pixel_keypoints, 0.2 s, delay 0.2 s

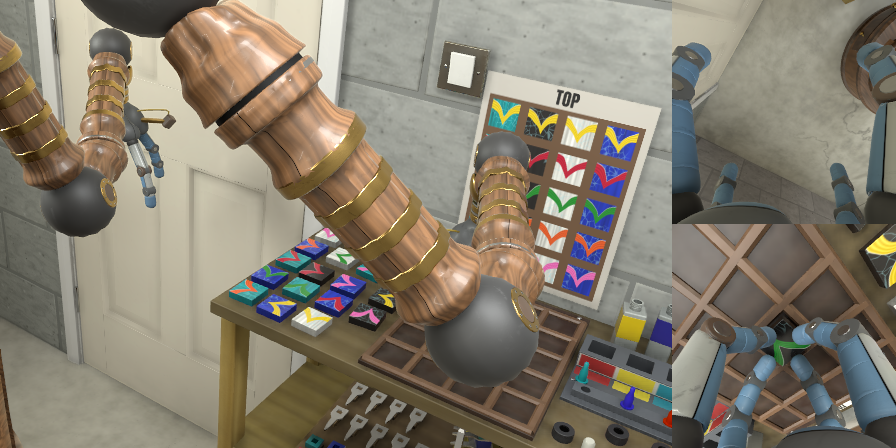R 220 155 1140, -9 89 44, 51 -34 79, 32, tips 0 -26 177, 27 0 178, 0 26 177, -27 -1 178. L -464 -87 1446, -10 89 44, 78 34 -52, 195, tips 0 110 179, 110 0 179, 0 -110 179, -110 0 179. Base. Camera 1461, 10 -89 -44

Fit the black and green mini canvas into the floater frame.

R642547503625647508633632498t500502498i493500496m500495496r507501496 L280358500314462500252415500 B500500500
